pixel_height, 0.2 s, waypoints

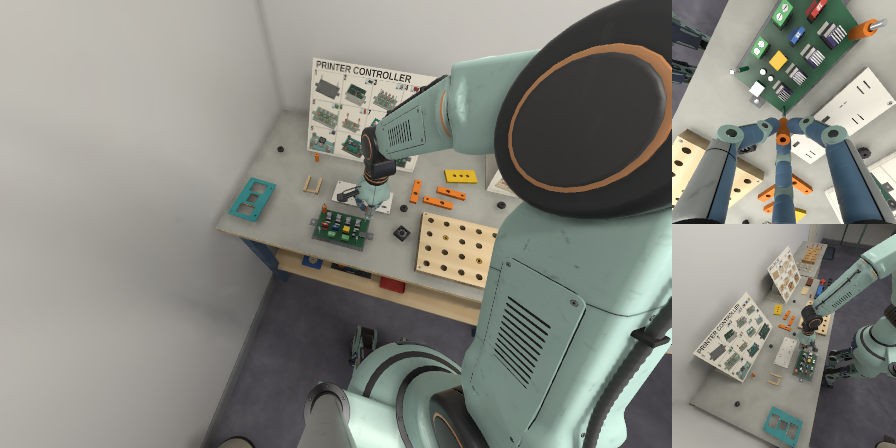R 96 578 342, 0 100 -2, 9 2 100, 10, tips 0 -14 147, 11 6 146, -10 5 147. Base. Camera 669, 0 89 45, 100 0 0

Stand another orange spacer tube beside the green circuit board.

R368209088500500500490t500510496i491493494m510494495 B501500500
